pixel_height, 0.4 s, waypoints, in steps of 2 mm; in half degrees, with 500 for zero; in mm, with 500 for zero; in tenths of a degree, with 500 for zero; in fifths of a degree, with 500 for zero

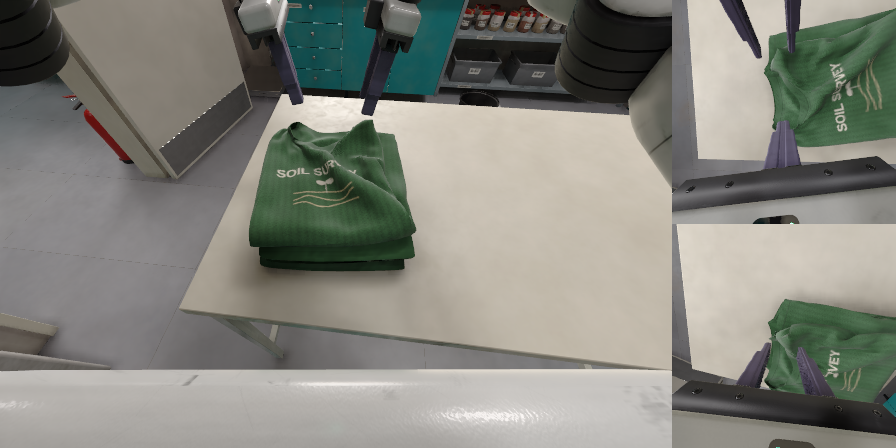R 65 264 498, -19 98 4, 0 4 -100, 49. L -81 257 500, 19 98 7, 1 7 -100, 0. Base. Head 0 55. Camera 1225, 0 82 58, 100 0 0

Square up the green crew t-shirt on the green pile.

R376107474496500498510 L295096484 B500500500
